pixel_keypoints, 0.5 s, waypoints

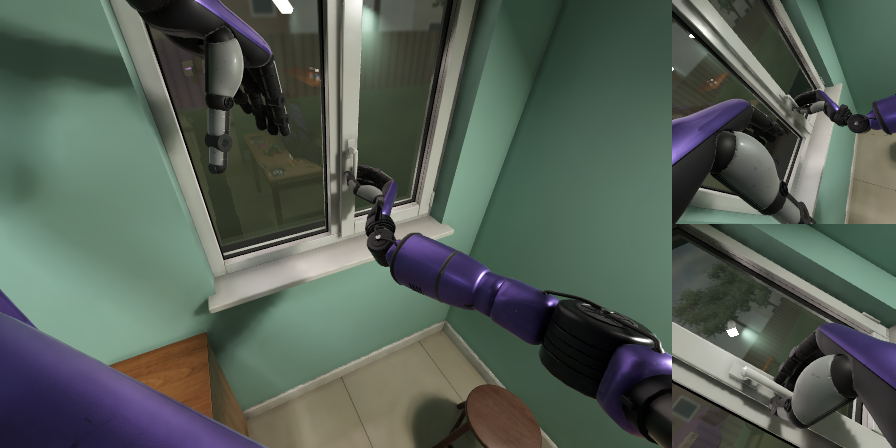R 67 -182 1010, -64 -58 51, 76 -39 52, 23, tips 26 57 217, 37 107 219, 7 106 219, -22 108 213, -48 111 191. L -158 -160 534, 0 81 59, -36 55 -75, 168, tips 26 19 216, 37 -182 218, 7 -183 219, -22 -184 213, -49 -181 180. Camera 1836, -1 -81 -59

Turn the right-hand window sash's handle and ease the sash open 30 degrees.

R550439500521423512527416499t500502501i500490500m500490500r500490500l500488500 L404268501
